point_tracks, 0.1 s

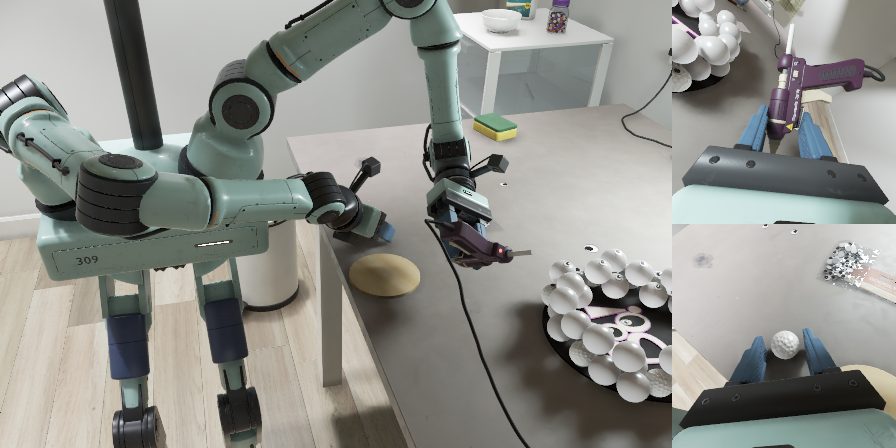R 70 8 1140, 42 21 88, 83 29 -47, 52. L 199 45 944, 0 75 -66, -85 -34 -39, 43. Camera 635, 0 -85 -53
0: (346.5, 212.6, 1.034)
1: (356.4, 221.8, 1.157)
2: (390.3, 233.4, 1.123)
10: (455.6, 195.5, 1.023)
11: (449.3, 245.6, 0.932)
12: (481.3, 259.1, 0.957)

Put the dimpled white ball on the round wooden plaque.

0: (346.5, 212.5, 1.034)
1: (362.6, 223.9, 1.150)
2: (383.8, 231.2, 1.129)
10: (455.6, 195.5, 1.023)
11: (451.8, 246.5, 0.934)
12: (478.8, 257.9, 0.954)
